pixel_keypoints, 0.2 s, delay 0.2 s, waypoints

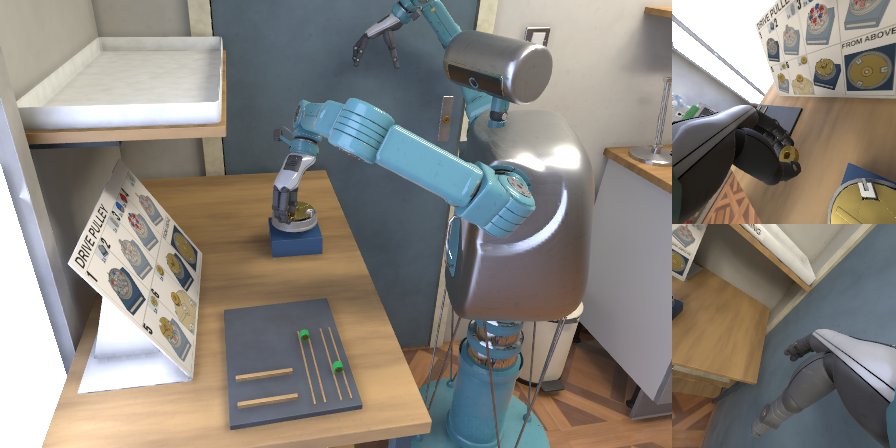R 117 -464 1488, -2 87 48, -98 -12 18, 96, tips 15 -12 123, 21 106 124, 4 106 125. L -109 -22 1166, -2 87 48, 33 -45 83, 23, tips 16 -28 124, 24 -65 125, 6 -66 125. Base. Camera 694, 2 -88 -48

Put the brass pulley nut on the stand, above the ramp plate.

R542194500559262500520258500 L456382571458448563456455574t501490498i499505499m500505498 B500501500
